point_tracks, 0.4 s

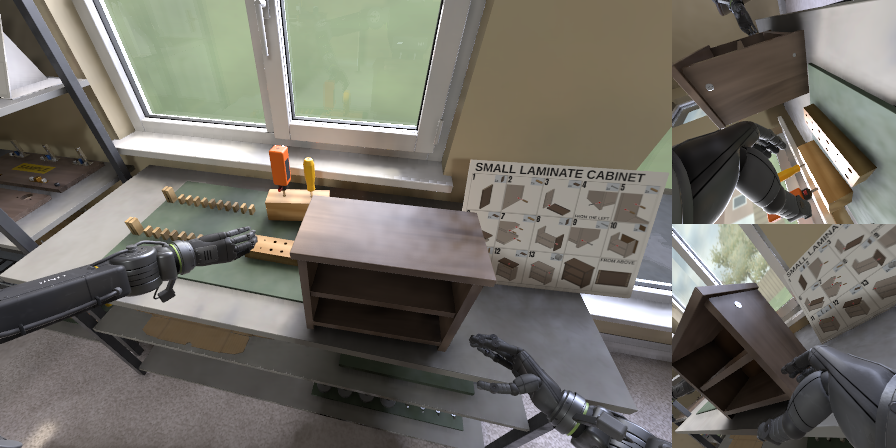R 255 244 502, -97 -3 25, 20 -66 72, 67, tips 12 2 104, 17 79 107, 3 82 105, -10 83 102, -23 83 88. L -233 40 654, 7 -30 95, -100 -2 7, 69, tips 12 0 105, 17 -80 106, 4 -83 106, -10 -83 102, -23 -77 91. Base. Head 12 42. Camera 1340, 0 -74 -67
0: (558.5, 372.1, 0.473)
1: (483.7, 387.7, 0.471)
2: (475.8, 337.8, 0.534)
3: (0.012, 0.002, 0.104)
4: (0.017, 0.079, 0.107)
5: (0.003, 0.082, 0.105)
6: (-0.010, 0.083, 0.102)
7: (-0.023, 0.083, 0.088)
10: (207.8, 263.5, 0.540)
11: (215.0, 240.1, 0.657)
12: (252.5, 241.1, 0.651)
13: (0.012, 0.000, 0.105)
14: (0.017, -0.080, 0.106)
15: (0.004, -0.083, 0.106)
16: (-0.010, -0.083, 0.102)
17: (-0.023, -0.077, 0.091)
base: (0.000, 0.000, 0.000)
head: (0.208, 0.733)

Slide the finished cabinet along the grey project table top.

0: (542.8, 378.4, 0.455)
1: (473.1, 415.1, 0.457)
2: (457.5, 365.0, 0.513)
3: (0.012, 0.012, 0.104)
4: (0.017, 0.087, 0.105)
5: (0.004, 0.074, 0.105)
6: (-0.010, 0.076, 0.102)
7: (-0.023, 0.077, 0.091)
10: (205.3, 303.3, 0.485)
11: (224.5, 278.4, 0.608)
12: (256.9, 276.2, 0.593)
13: (0.013, -0.008, 0.104)
14: (0.017, -0.075, 0.106)
15: (0.004, -0.075, 0.106)
16: (-0.010, -0.077, 0.102)
17: (-0.023, -0.071, 0.092)
head: (0.206, 0.733)
